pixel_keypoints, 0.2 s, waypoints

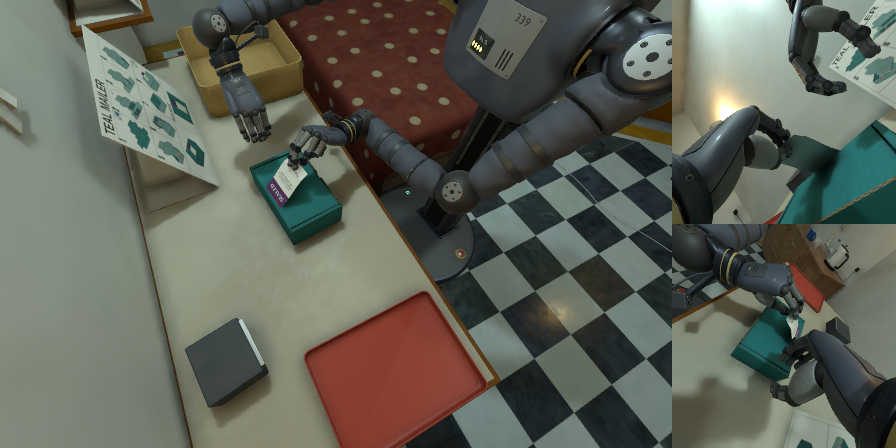R -194 -241 763, -2 47 88, 54 75 -39, 36, tips 15 21 124, 21 72 125, 4 72 125, -13 73 122, -27 75 109. L -95 -141 717, -56 83 1, 44 29 85, 0, tips 15 -43 123, 23 -55 125, 6 -53 125, -10 -43 56, -22 -42 50. Camera 1513, 3 -48 -88

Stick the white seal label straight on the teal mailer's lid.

R412294500418345502429368498t500500500i500499500m500500500r500500500l500500500 L492351517467416523462410523t500488495i499505498m499508496r501501501l500500500
